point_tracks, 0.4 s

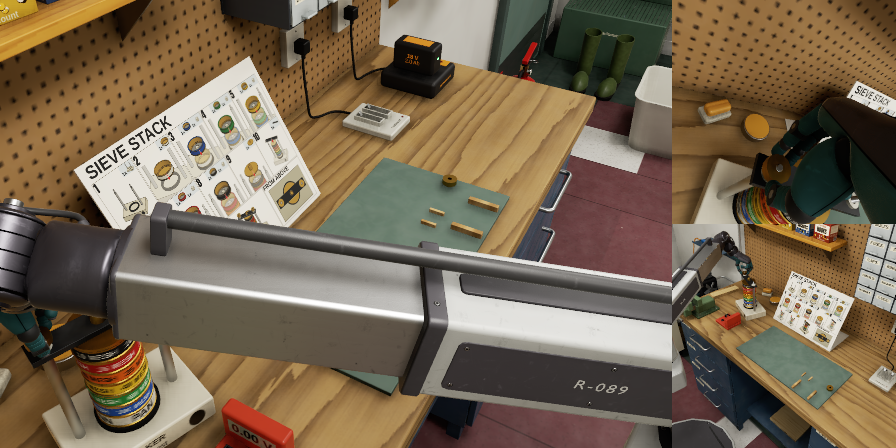R -332 123 720, 0 78 63, -43 -57 70, 23, tips 13 28 121, 24 66 123, 6 65 122, -9 30 74, -16 31 64. Base. Camera 794, 0 -77 -64
0: (0.8, 253.0, 0.645)
1: (38.2, 347.5, 0.705)
2: (34.3, 320.9, 0.735)
3: (0.013, 0.028, 0.121)
4: (0.024, 0.066, 0.123)
5: (0.006, 0.065, 0.122)
6: (-0.009, 0.030, 0.074)
7: (-0.016, 0.031, 0.064)
base: (0.000, 0.000, 0.000)

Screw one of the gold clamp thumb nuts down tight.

0: (0.5, 252.4, 0.644)
1: (27.8, 342.2, 0.710)
2: (44.2, 323.5, 0.731)
3: (0.014, 0.030, 0.122)
4: (0.024, 0.064, 0.123)
5: (0.006, 0.064, 0.122)
6: (-0.009, 0.029, 0.073)
7: (-0.016, 0.031, 0.062)
